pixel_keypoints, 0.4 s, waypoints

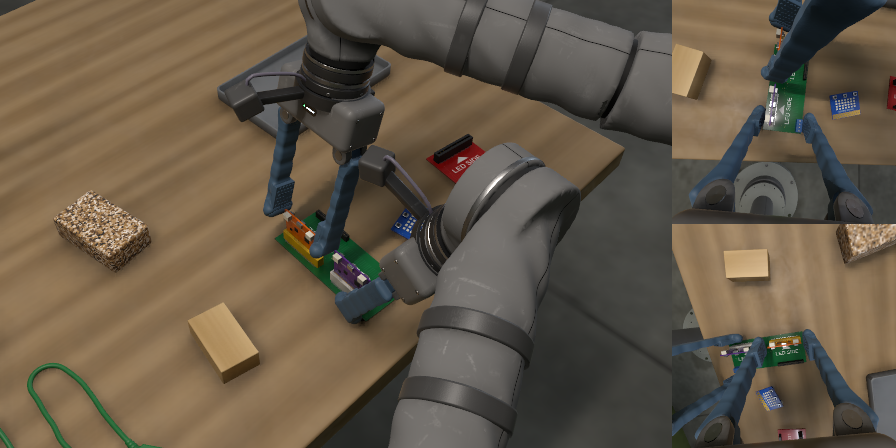R -35 -3 804, -20 77 60, -67 -56 49, 59. L 43 63 790, -34 29 90, 76 -48 44, 59. Camera 651, 1 -67 -75

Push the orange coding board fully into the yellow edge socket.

R534258477533448479481386480 L594548501565566498517620504
